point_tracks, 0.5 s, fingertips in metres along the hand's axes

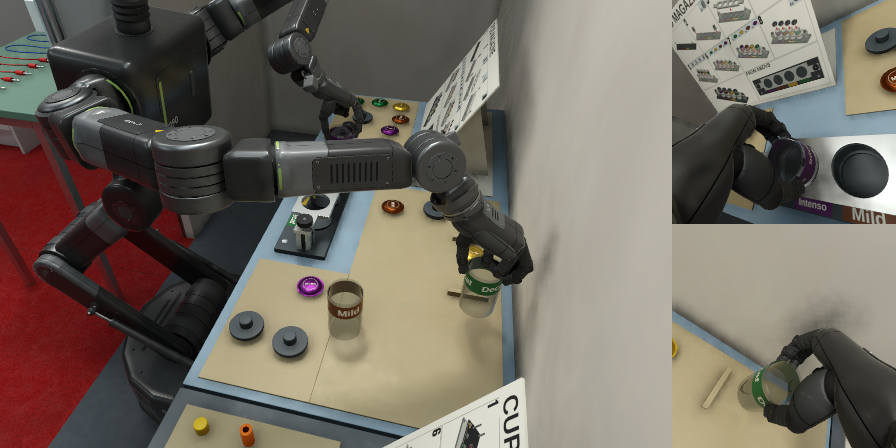R 232 71 741, 0 76 65, 97 15 -18, 48, tips 15 15 124, 24 78 125, 5 79 125, -10 40 58, -21 40 52. L 13 -214 1124, 2 77 64, -96 19 -20, 48, tips 15 -15 124, 23 -78 125, 6 -78 125, -10 -43 56, -22 -42 51. Base. Camera 660, 0 -76 -65
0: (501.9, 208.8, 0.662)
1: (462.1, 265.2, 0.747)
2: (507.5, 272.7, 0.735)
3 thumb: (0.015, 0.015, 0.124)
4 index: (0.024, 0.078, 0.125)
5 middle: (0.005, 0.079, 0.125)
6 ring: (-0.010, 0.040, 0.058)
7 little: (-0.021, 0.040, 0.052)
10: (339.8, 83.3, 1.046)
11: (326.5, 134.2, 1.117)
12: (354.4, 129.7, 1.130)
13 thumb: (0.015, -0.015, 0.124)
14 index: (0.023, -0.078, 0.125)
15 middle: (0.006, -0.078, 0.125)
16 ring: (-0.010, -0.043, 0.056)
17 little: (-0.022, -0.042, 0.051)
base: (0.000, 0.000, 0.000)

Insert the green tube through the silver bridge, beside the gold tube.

0: (502.4, 209.1, 0.663)
1: (467.5, 266.3, 0.746)
2: (502.9, 272.1, 0.736)
3 thumb: (0.019, 0.060, 0.109)
4 index: (0.022, 0.054, 0.120)
5 middle: (0.005, 0.056, 0.118)
6 ring: (-0.010, 0.042, 0.056)
7 little: (-0.021, 0.041, 0.051)
10: (340.2, 82.4, 1.044)
11: (329.6, 132.9, 1.116)
12: (351.6, 129.4, 1.127)
13 thumb: (0.020, -0.060, 0.108)
14 index: (0.021, -0.053, 0.119)
15 middle: (0.006, -0.056, 0.117)
16 ring: (-0.011, -0.043, 0.055)
17 little: (-0.021, -0.041, 0.051)
